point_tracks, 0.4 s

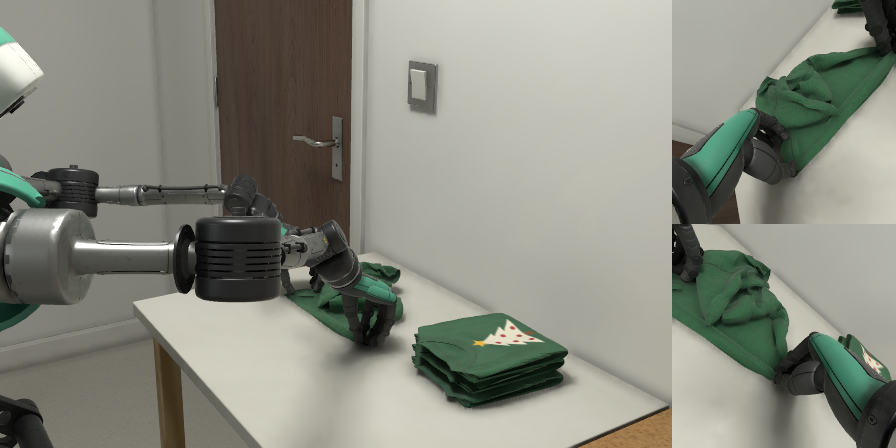R 46 187 1315, -3 93 36, 79 -20 58, 0, tips 16 39 125, 22 52 126, 3 49 125, -13 47 122, -28 49 109. L -63 123 1506, 4 95 31, -97 12 -23, 33, tips 15 -23 124, 21 -71 125, 4 -71 125, -12 -72 121, -28 -74 109. Base. Camera 593, 1 -95 -30
0: (364.8, 268.4, 1.273)
1: (357.3, 334.8, 1.310)
2: (366.4, 331.4, 1.321)
3: (0.016, 0.039, 0.125)
4: (0.022, 0.052, 0.126)
5: (0.003, 0.049, 0.125)
6: (-0.013, 0.047, 0.122)
7: (-0.028, 0.049, 0.109)
10: (299.1, 227.7, 1.468)
11: (289.1, 288.2, 1.499)
12: (316.0, 284.5, 1.512)
13: (0.015, -0.023, 0.124)
14: (0.021, -0.071, 0.125)
15: (0.004, -0.071, 0.125)
16: (-0.012, -0.072, 0.121)
17: (-0.028, -0.074, 0.109)
base: (0.000, 0.000, 0.000)

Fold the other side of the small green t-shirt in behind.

0: (365.2, 269.8, 1.274)
1: (357.5, 336.1, 1.310)
2: (366.7, 332.8, 1.322)
3: (0.020, 0.077, 0.106)
4: (0.019, 0.030, 0.116)
5: (0.005, 0.040, 0.120)
6: (-0.013, 0.048, 0.122)
10: (299.3, 230.1, 1.470)
11: (291.6, 290.1, 1.502)
12: (313.6, 287.1, 1.512)
13: (0.015, -0.028, 0.124)
14: (0.021, -0.067, 0.125)
15: (0.004, -0.067, 0.125)
16: (-0.012, -0.068, 0.121)
17: (-0.028, -0.068, 0.109)
